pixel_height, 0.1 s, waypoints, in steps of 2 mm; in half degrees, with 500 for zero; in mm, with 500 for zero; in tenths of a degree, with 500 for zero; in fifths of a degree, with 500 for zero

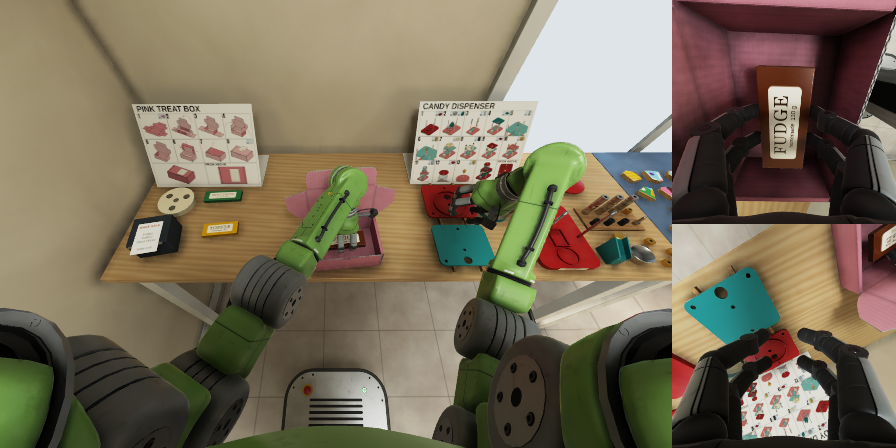R 343 536 416, -13 93 34, -90 -25 36, 30, tips 19 -23 147, 18 23 146, -18 23 147, -18 -23 147. L 26 690 422, -1 100 -1, 11 -1 -99, 50, tips 19 33 146, 18 -33 146, -18 -33 147, -18 33 146. Base. Head 0 55. Camera 1602, 0 82 57, 100 0 0

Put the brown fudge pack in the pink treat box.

R463210533500500500501t500500500i500500500m500500499r500500500 L342245435501500499485t500495499i500508499m500508499r500492499 B499500500 E499499
